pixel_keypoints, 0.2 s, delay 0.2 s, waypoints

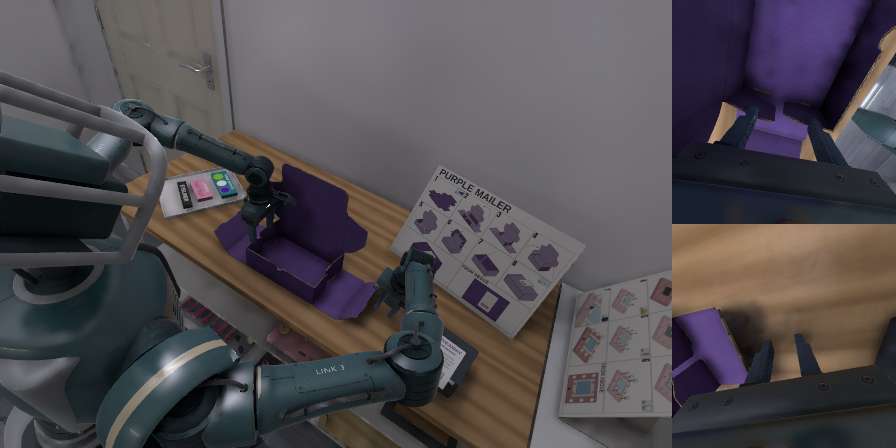R 130 223 952, -25 64 73, 81 55 -20, 30. L -214 20 1034, -11 73 68, -46 57 -69, 70. Base. Camera 821, 10 -73 -68

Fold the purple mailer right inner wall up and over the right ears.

R565589501540615501555632501 L425461495418521500435497493 B500501501
